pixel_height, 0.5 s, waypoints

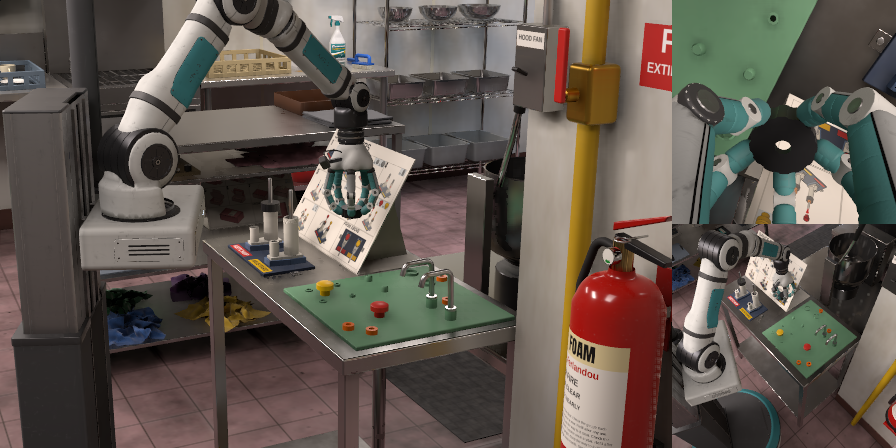R 37 586 2115, 1 100 -7, 3 7 100, 42, tips 0 -29 145, 27 -9 145, 18 23 146, -17 24 146, -28 -9 146. Base. Camera 756, 0 28 96, 100 0 0

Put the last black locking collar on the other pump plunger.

R314176228504493501485t500509496i487504494m491489494r508488494l514504493 B500500500
